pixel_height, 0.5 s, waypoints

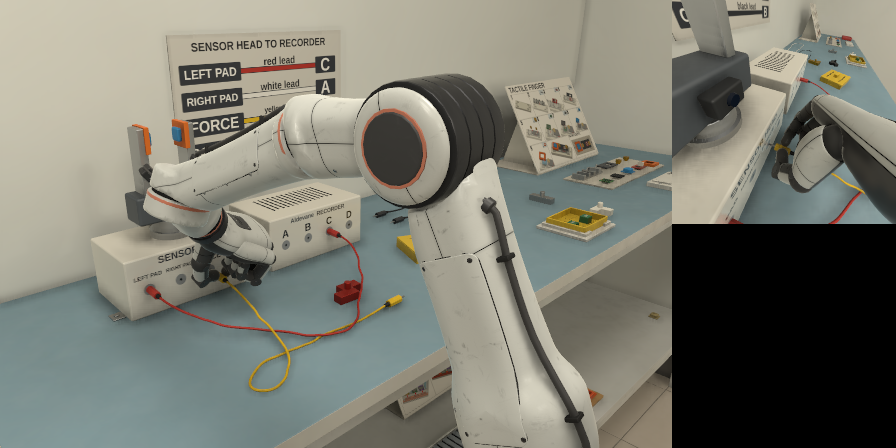R -210 448 926, -32 89 33, 72 0 69, 0, tips 26 50 155, 26 78 157, 9 63 91, -14 61 81, -31 59 73. Base. Camera 488, 0 35 94, 100 1 0

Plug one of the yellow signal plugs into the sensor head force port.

R219277040500500500500t501508496i501493497m500501499r499500499l500500499 B500500500
